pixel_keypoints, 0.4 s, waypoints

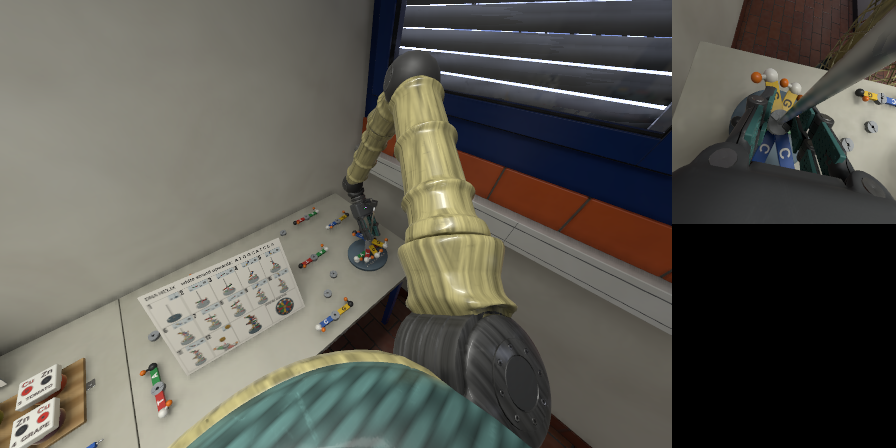R 152 43 970, 36 92 14, -83 38 -41, 31. Base. Head -42 43. Camera 841, 0 -73 -68

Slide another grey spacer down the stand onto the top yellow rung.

R524476502535513496532516509 B500500500
